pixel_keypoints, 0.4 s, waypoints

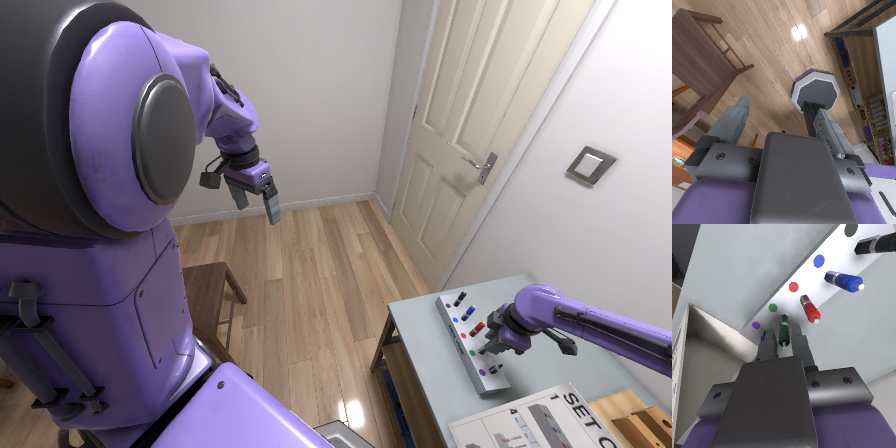R 417 317 597, 0 74 68, 46 -60 65, 24. L -185 -33 530, 0 74 68, 86 35 -38, 94. Base. Camera 758, 0 -73 -68

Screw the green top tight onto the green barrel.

R679646500662687499647664500 L408409500 B500500500
